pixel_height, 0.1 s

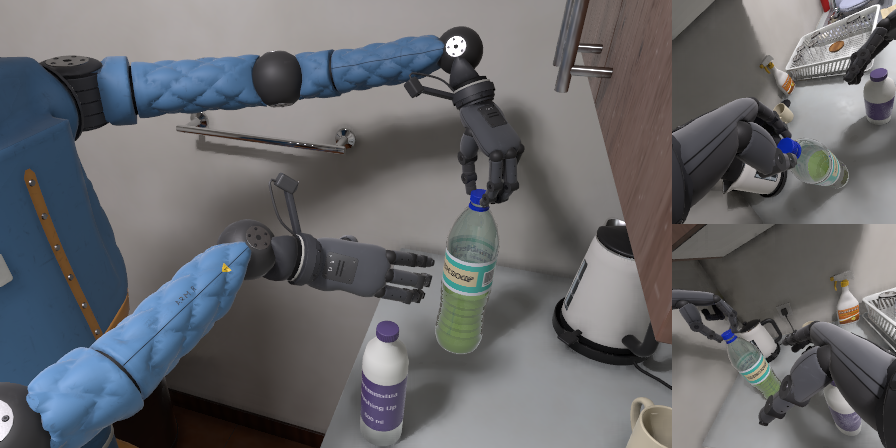R 71 437 610, 42 51 75, 87 0 -49, 96, tips 17 -13 122, 29 106 123, 6 107 125, -18 107 121. L 229 392 728, 0 100 0, -51 0 86, 22, tips 17 -27 124, 25 -66 125, 6 -66 124, -14 -43 56. Camera 717, 0 53 85, 100 0 0

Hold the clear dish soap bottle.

R385257279t500500500i500500500 L476190327500500500485t503473491i499515495m500513495r500500500
